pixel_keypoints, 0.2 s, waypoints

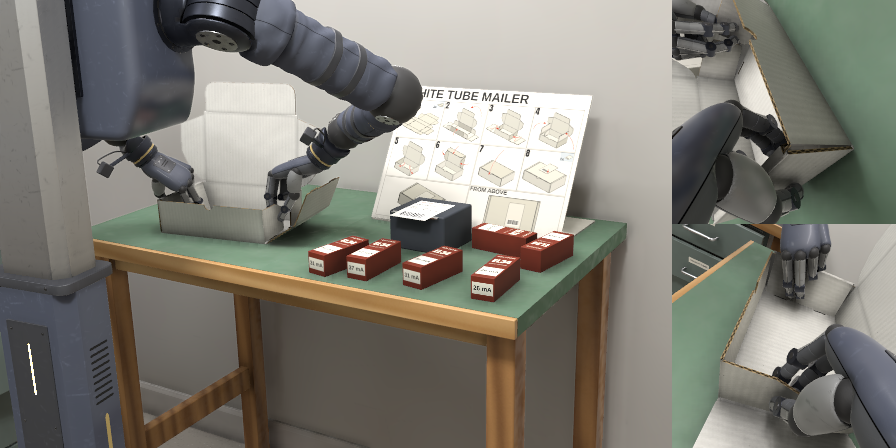R -117 -19 1879, -22 97 9, -83 -24 50, 0, tips 14 40 124, 23 51 124, 1 53 126, -10 43 56, -22 42 51. L -333 -25 1985, 10 74 66, -94 -15 31, 23, tips 14 -28 123, 24 -67 125, 6 -66 124, -10 -44 57, -22 -42 51. Base. Camera 1355, -4 -96 -28

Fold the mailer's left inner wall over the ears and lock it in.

R454401501445489501438486501t503527488i497489495m504485491r500499500l500500501 L335427495338481501353486503t500500500i500500500m500500500r500500500l500500501 B500500500
